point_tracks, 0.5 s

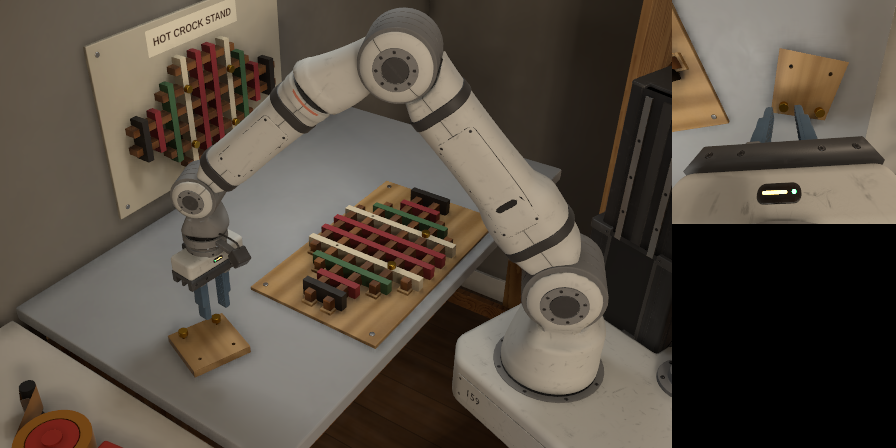R -200 133 1266, 1 83 56, -65 43 -62, 30. Base. Camera 1671, -2 -83 -56
0: (205.8, 244.9, 1.198)
1: (224.5, 296.6, 1.281)
2: (201.9, 311.6, 1.250)
base: (0.000, 0.000, 0.000)

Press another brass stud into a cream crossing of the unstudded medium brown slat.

0: (207.2, 255.1, 1.210)
1: (225.5, 305.7, 1.293)
2: (203.1, 320.7, 1.262)
